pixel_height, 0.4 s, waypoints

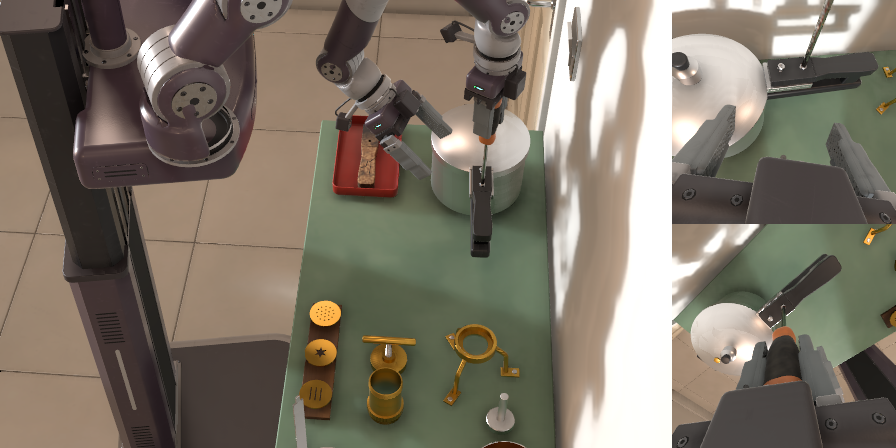R 213 1242 1267, 0 100 -1, -56 -1 -83, 30. L 132 1358 1319, 68 67 -29, -39 1 -92, 93. Base. Camera 1534, -2 76 65, 100 2 0

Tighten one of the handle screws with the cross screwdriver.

R489121290501587500491 L431149176 B500500500
